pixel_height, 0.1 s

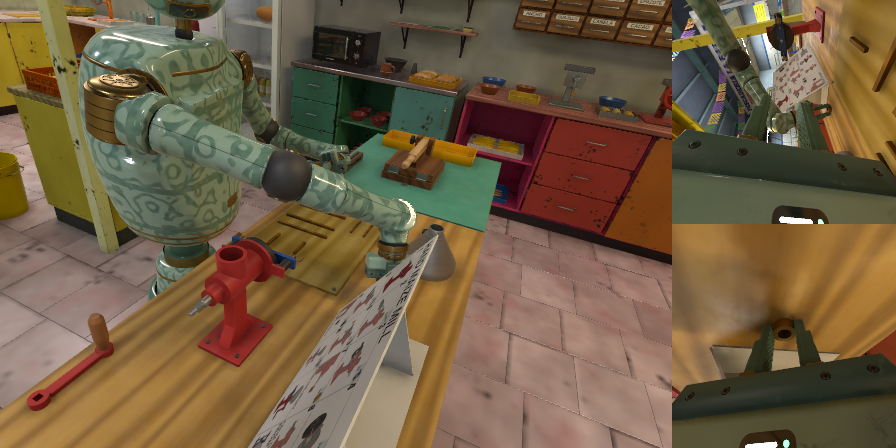R 180 613 674, 2 94 -33, 100 -1 3, 27. L 20 471 1023, -17 0 -99, 38 92 -7, 34. Base. Camera 622, 5 51 86, 99 -10 0

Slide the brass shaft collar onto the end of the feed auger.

R385305009500500500473 L325180152 B500500500
